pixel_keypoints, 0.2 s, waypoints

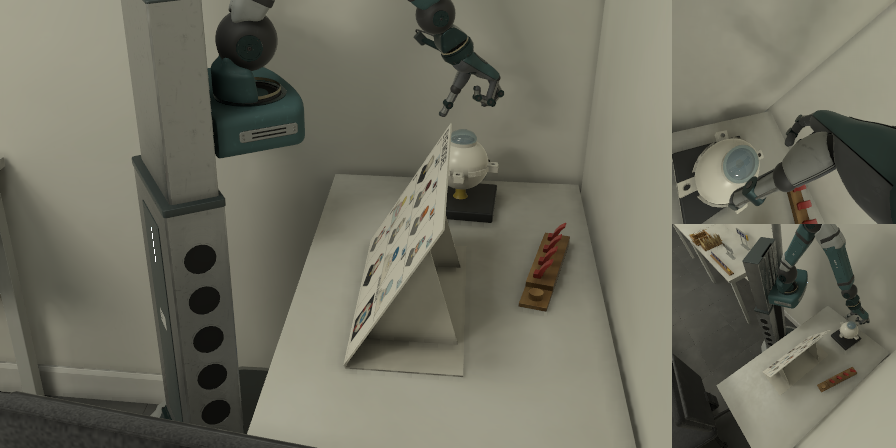R 287 -226 1827, -3 92 38, 95 -8 29, 53, tips 40 -14 121, 23 68 99, 5 40 64. Base. Camera 887, -2 -88 -47

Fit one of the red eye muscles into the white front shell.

R662261494640349484667350488t476502502i500500500m500500500 B500500500
